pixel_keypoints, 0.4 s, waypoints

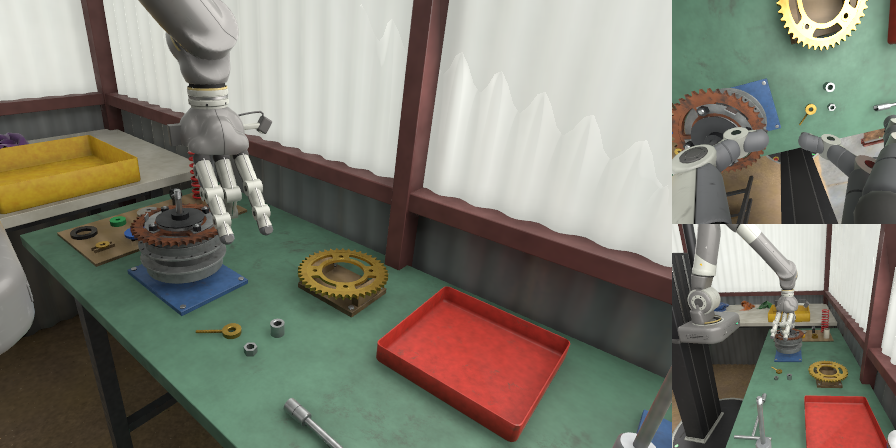R -197 -22 746, -2 91 41, 53 35 -77, 36, tips 0 -31 158, 30 124 157, 0 28 160, -30 125 156. Base. Camera 1243, 5 -90 -44

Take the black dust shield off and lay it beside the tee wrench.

R344322533349420531354433535t500500500i500500500m500500500r500500500 B500500500
